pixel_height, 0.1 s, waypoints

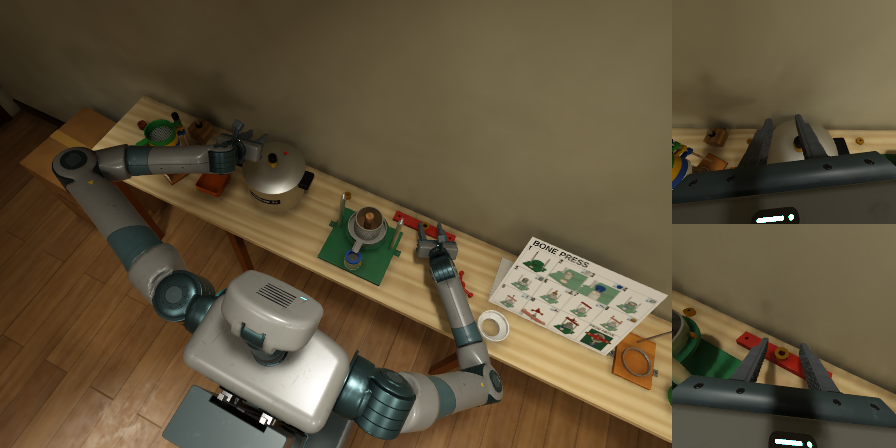R 406 1321 673, 4 50 87, 100 0 -5, 58. L -206 1064 860, 23 58 78, 96 -1 -28, 42. Base. Camera 1411, 4 89 45, 100 -5 0

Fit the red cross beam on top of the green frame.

R426225057500501500500 L257135347501500500500 B500500500
